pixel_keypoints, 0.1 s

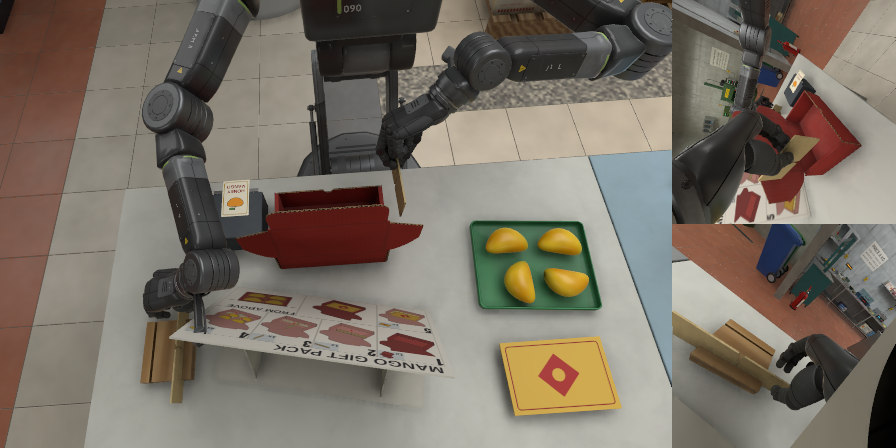R -320 171 838, -8 41 91, -99 3 -10, 27, tips 15 26 125, 24 67 126, 6 67 125, -10 40 66, -22 39 60. L 116 -120 789, -5 75 65, 100 0 7, 0, tips 16 -41 124, 23 -54 125, 7 -54 125, -10 -42 56, -22 -42 51. Base. Camera 894, -3 -40 -92

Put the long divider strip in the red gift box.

R325605514356626513329628512t500500500i500501499r500500499l500500500 L570315500t502486495i498508497m499506497r500500500l500500500 B500500500
